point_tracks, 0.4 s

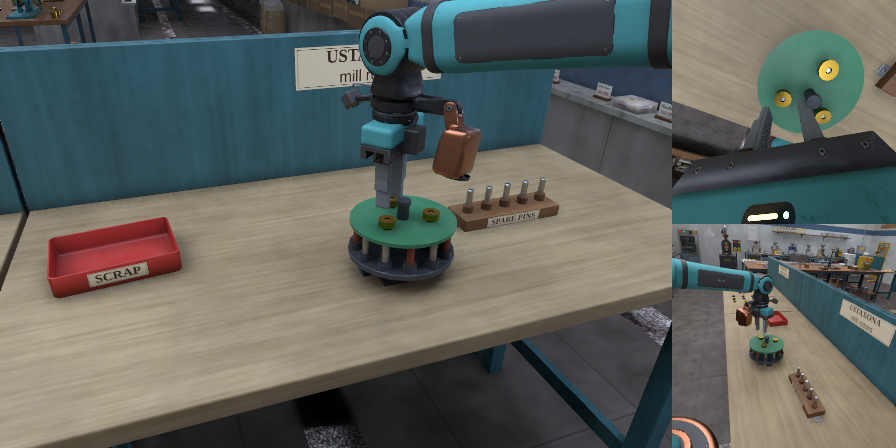R 83 -46 796, 0 88 48, 53 -41 74, 36. Base. Camera 1294, 0 -88 -48
0: (393.1, 117.4, 0.738)
1: (380.2, 200.1, 0.775)
2: (396.7, 187.0, 0.816)
base: (0.000, 0.000, 0.000)

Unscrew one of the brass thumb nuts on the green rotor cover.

0: (391.3, 143.7, 0.756)
1: (378.8, 223.3, 0.793)
2: (394.9, 209.3, 0.834)
